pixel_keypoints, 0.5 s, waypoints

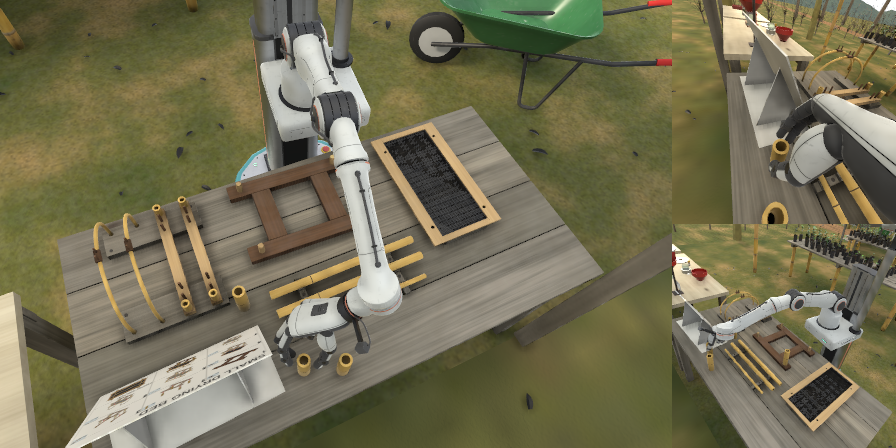R -77 330 1045, -14 80 59, -98 -21 5, 46, tips 22 33 177, 33 100 178, 9 100 178, -14 57 94, -30 55 84. Base. Camera 1189, 6 -49 -87

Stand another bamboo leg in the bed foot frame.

R473655518478705517458699516t499507500i500491500m500491500r499500500l501500500 B500500500
